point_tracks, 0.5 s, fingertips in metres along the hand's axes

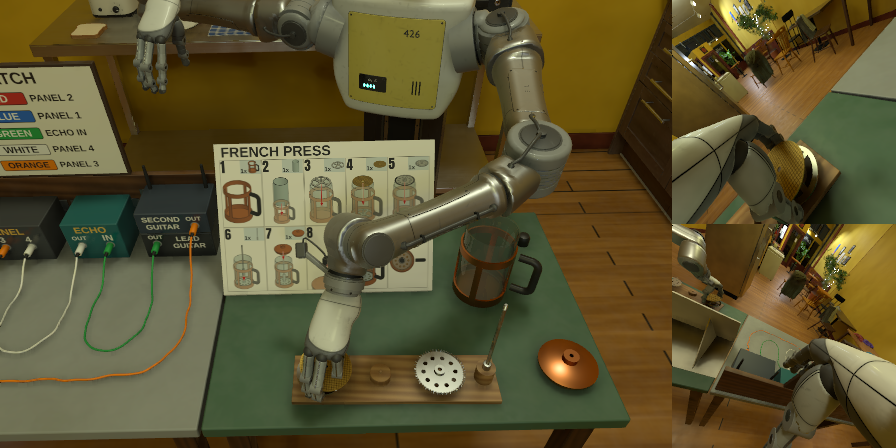R -337 -314 1073, 2 74 67, -30 64 -71, 104, tips 9 -10 133, 25 112 135, 7 113 135, -11 113 131. L -20 242 871, 1 76 65, 30 -62 72, 78, tips 11 -4 134, 26 -99 136, 7 -97 135, -11 -44 70. Base. Camera 803, -2 -74 -67
0: (158.5, 13.5, 0.993)
1: (187.6, 59.5, 1.117)
2: (156.8, 85.5, 1.030)
3 thumb: (0.009, -0.010, 0.133)
4 index: (0.025, 0.112, 0.135)
5 middle: (0.007, 0.113, 0.135)
6 ring: (-0.011, 0.113, 0.131)
10: (320.8, 321.2, 0.793)
11: (331.6, 343.2, 0.907)
12: (313.4, 391.3, 0.836)
13 thumb: (0.011, -0.004, 0.134)
14 index: (0.026, -0.099, 0.136)
15 middle: (0.007, -0.097, 0.135)
16 ring: (-0.011, -0.044, 0.070)
base: (0.000, 0.000, 0.000)

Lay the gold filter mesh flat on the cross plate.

0: (158.3, 13.6, 0.993)
1: (187.5, 59.6, 1.117)
2: (156.6, 85.6, 1.030)
10: (320.9, 318.3, 0.789)
11: (333.3, 336.5, 0.909)
12: (311.5, 393.9, 0.825)
13 thumb: (0.009, 0.006, 0.134)
14 index: (0.026, -0.109, 0.136)
15 middle: (0.007, -0.109, 0.135)
16 ring: (-0.011, -0.044, 0.071)
